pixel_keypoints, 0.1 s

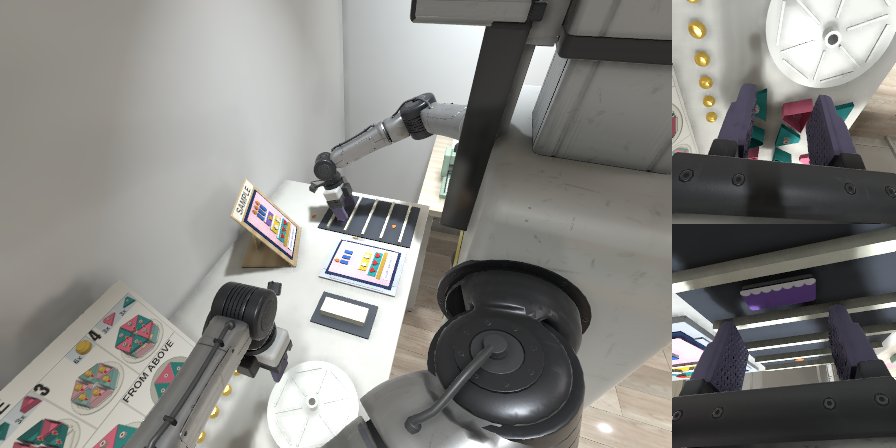R 34 -53 1138, 39 77 51, 34 -64 69, 70. L -126 254 592, 4 74 67, 94 20 -28, 44. Base. Camera 763, -4 -74 -67

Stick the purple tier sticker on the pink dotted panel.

R495439511504493510513470510 L417655500 B500500500
